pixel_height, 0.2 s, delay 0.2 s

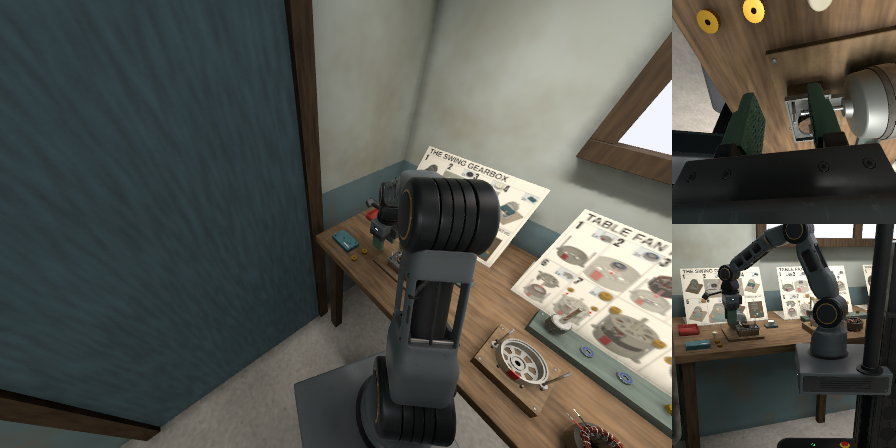R 159 545 509, 1 100 1, 80 -1 60, 43. Base. Camera 650, 0 68 74, 100 0 0

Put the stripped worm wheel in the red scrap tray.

R404251105499500500500 B500500500
